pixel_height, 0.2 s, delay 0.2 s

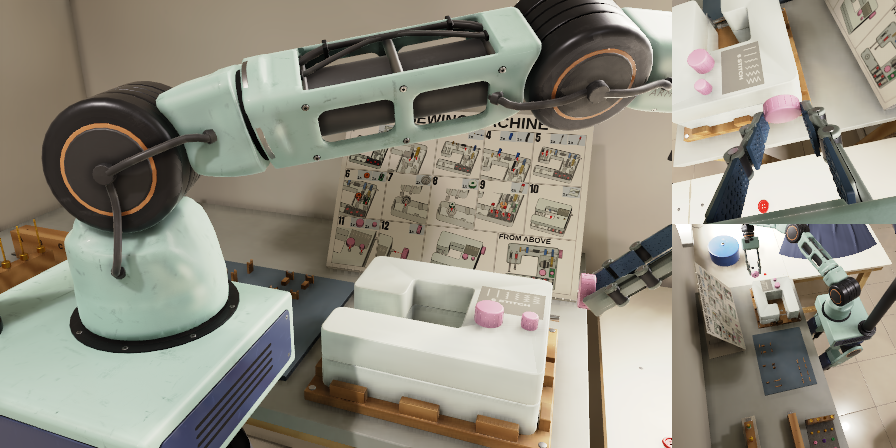R 330 340 620, -65 72 26, 37 0 93, 42. Base. Camera 449, -1 37 93, 100 2 0

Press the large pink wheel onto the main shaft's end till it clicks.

R595308077500500501489 B500500500
